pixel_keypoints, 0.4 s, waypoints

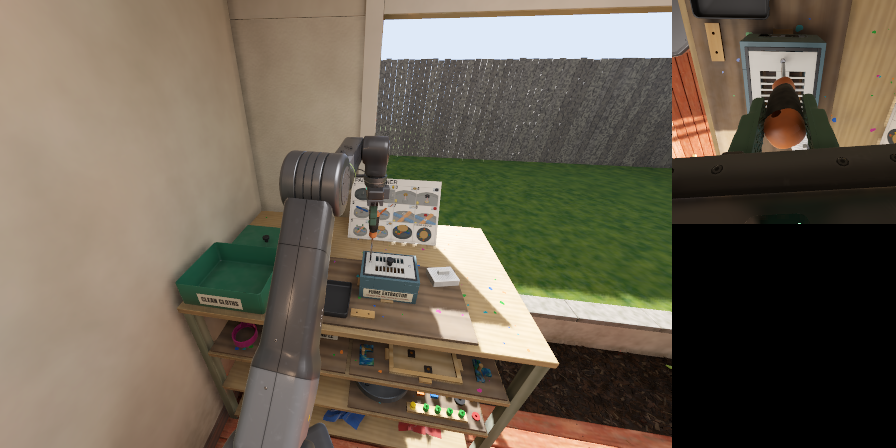R 120 -19 850, 1 85 52, 6 -52 85, 33. Camera 1577, 0 -86 -52

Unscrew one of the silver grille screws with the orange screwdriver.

R538438506531492519541487489
